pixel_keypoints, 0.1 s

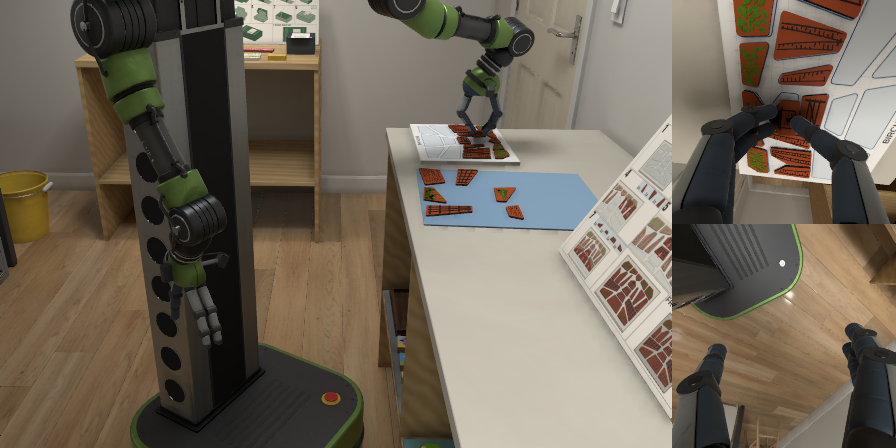R -271 191 1206, 4 95 30, 64 21 -74, 126, tips 0 -75 146, 12 74 147, -12 74 147. L 364 -246 1629, 4 89 45, -100 3 3, 15, tips 0 16 144, 12 -16 146, -12 -17 146. Base. Camera 1347, 1 -90 -43

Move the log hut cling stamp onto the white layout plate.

R349561500i500500500m500500500 L646293504637362502645363503t500498499i500502499m500502499 B500500500
